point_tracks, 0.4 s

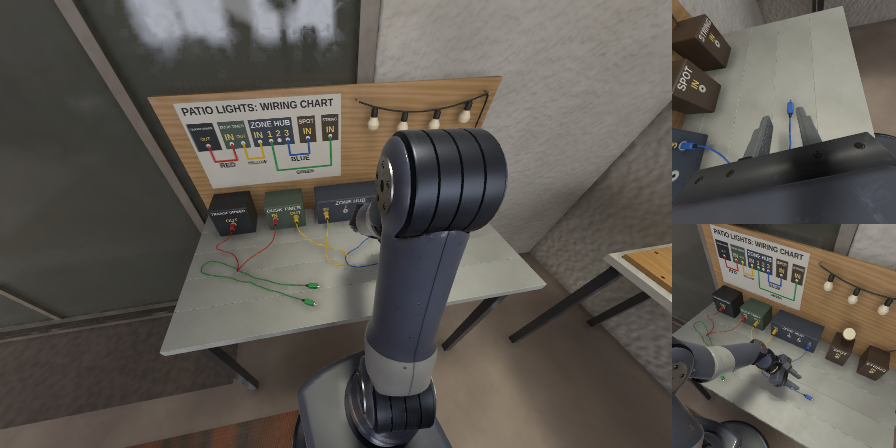R 227 49 705, 69 27 68, 39 65 -65, 36. Camera 661, -1 -72 -70
0: (386.9, 228.9, 0.624)
1: (401.8, 232.5, 0.723)
2: (412.6, 244.7, 0.687)

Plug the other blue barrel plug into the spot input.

0: (387.6, 230.6, 0.619)
1: (403.5, 234.4, 0.717)
2: (413.9, 247.0, 0.680)
